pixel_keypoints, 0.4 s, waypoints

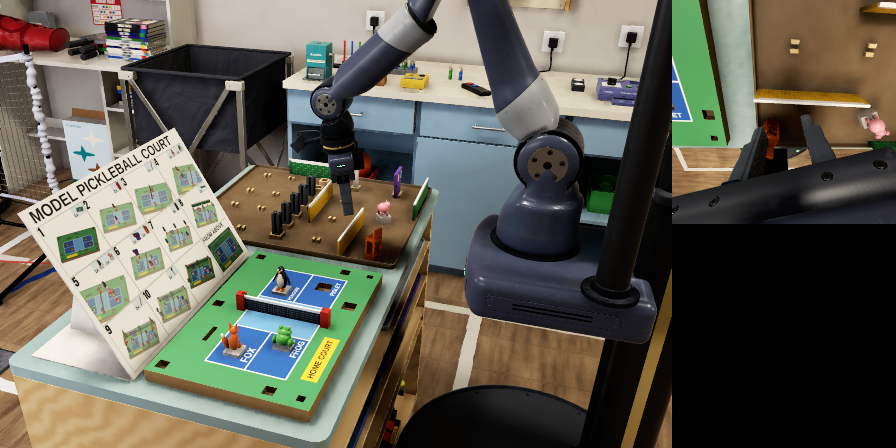R 24 -41 1306, 14 89 44, -2 -44 90, 41. Base. Camera 656, 1 -90 -44

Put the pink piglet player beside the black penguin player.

R547374598550456598542441593 B500500500
